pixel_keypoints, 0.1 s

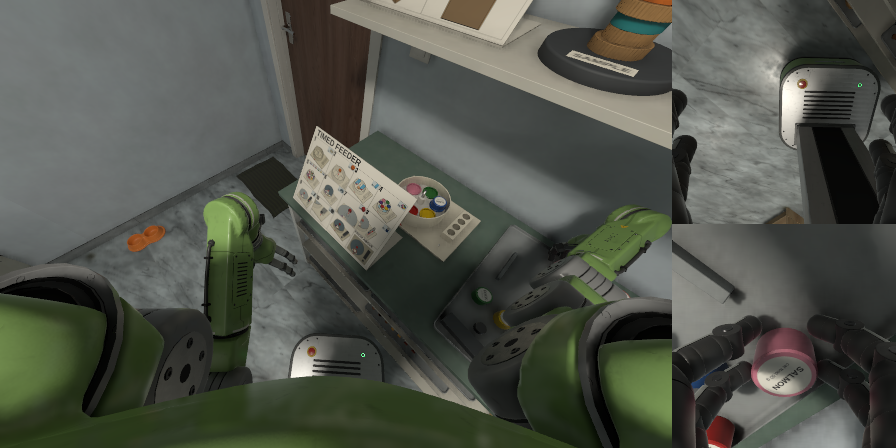R 744 136 738, 14 54 83, 9 -84 53, 30, tips 19 -22 147, 18 24 147, -18 31 147, -18 -31 147. L -195 118 636, 0 53 85, 100 5 -3, 126, tips 18 74 147, 18 -74 147, -18 -74 147, -18 74 147. Base. Camera 731, 0 -53 -85

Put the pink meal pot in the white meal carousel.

R752536500726569504721552497t500500499i500498499m500496499r500505499 L418533500456563500406558500 B500500500
